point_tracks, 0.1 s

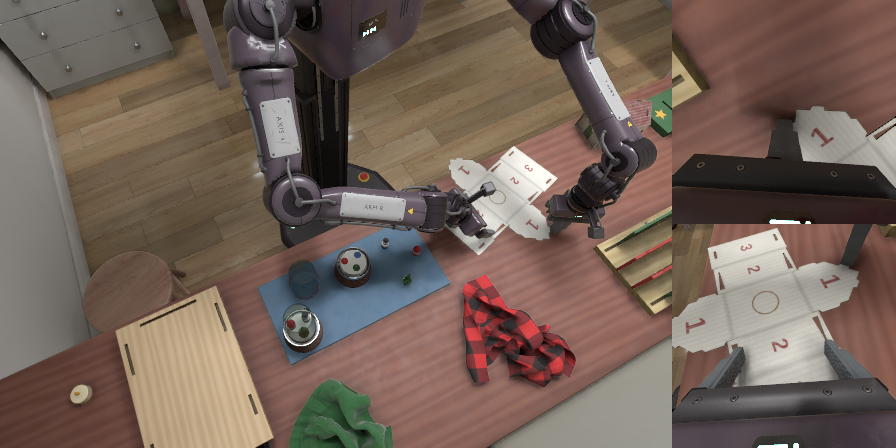R 360 -22 1070, 60 6 79, 45 80 -41, 104. L 556 12 1056, 1 48 88, -100 -8 5, 0. Base. Camera 970, -1 -45 -89
0: (458.3, 210.2, 0.975)
1: (461.7, 195.7, 1.095)
2: (490.1, 233.9, 1.045)
10: (578.6, 202.9, 0.950)
11: (550.7, 227.3, 1.056)
12: (558.8, 227.9, 1.055)
base: (0.000, 0.000, 0.000)

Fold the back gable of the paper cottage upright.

0: (456.9, 211.7, 0.983)
1: (459.9, 197.4, 1.104)
2: (488.1, 235.2, 1.054)
10: (575.2, 200.6, 0.954)
11: (547.9, 227.0, 1.058)
12: (556.1, 227.6, 1.057)
